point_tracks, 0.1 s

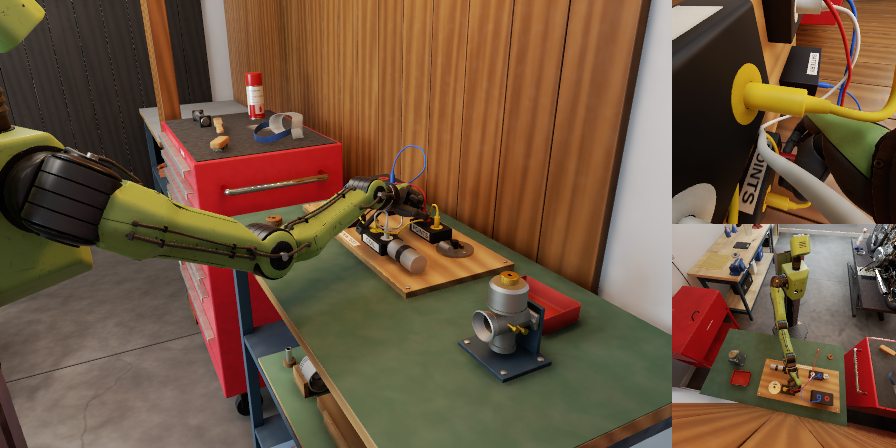R 224 -18 1251, 88 42 23, -4 -42 91, 0, tips 13 38 105, 18 59 108, 6 45 63, -11 43 56. Base. Camera 518, -3 -93 -38
0: (385.0, 194.4, 1.223)
1: (428.1, 217.2, 1.242)
2: (426.4, 213.9, 1.260)
3: (0.013, 0.038, 0.105)
4: (0.018, 0.059, 0.108)
5: (0.006, 0.045, 0.063)
6: (-0.011, 0.043, 0.056)
base: (0.000, 0.000, 0.000)

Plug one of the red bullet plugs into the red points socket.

0: (385.2, 195.4, 1.224)
1: (428.1, 218.6, 1.243)
2: (426.4, 215.3, 1.261)
3: (0.018, 0.034, 0.107)
4: (0.018, 0.060, 0.107)
5: (0.006, 0.045, 0.071)
6: (-0.010, 0.041, 0.063)
base: (0.000, 0.000, 0.001)
